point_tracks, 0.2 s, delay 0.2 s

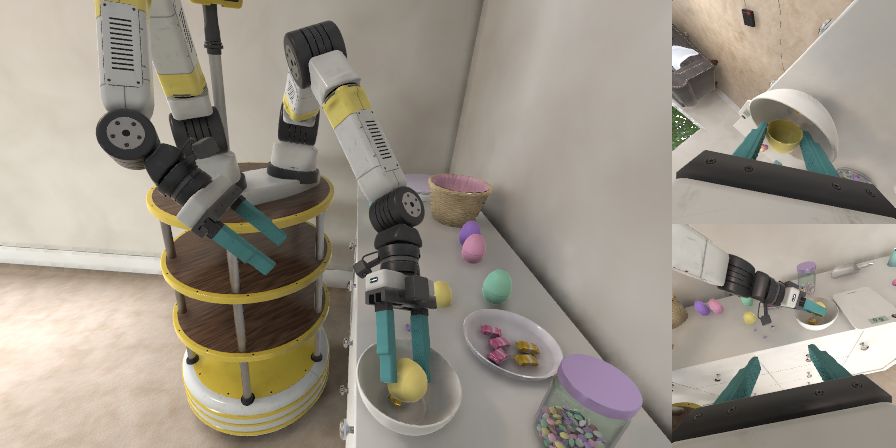R -106 43 552, 74 63 26, -6 44 -90, 81. L 102 217 483, -2 91 -41, 83 24 51, 56. Camera 474, 4 -90 -44
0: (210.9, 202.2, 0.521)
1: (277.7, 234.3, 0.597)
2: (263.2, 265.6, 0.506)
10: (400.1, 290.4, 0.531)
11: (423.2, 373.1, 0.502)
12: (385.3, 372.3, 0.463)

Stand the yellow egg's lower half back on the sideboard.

0: (211.0, 202.2, 0.521)
1: (277.7, 234.3, 0.597)
2: (263.3, 265.6, 0.506)
10: (401.5, 290.0, 0.530)
11: (420.9, 372.8, 0.500)
12: (390.6, 372.1, 0.462)
